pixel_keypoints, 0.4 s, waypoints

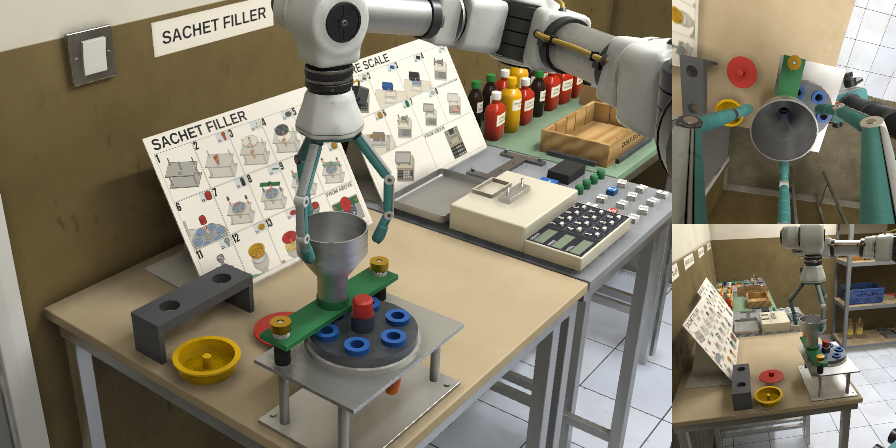R -6 15 1157, 1 90 44, 52 37 -77, 106, tips 0 -60 199, 52 30 200, -51 30 200. Base. Camera 776, -1 -90 -44

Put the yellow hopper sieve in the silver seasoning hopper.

R488335482465443481516490485t500503501i498498500m502498500 B500500500
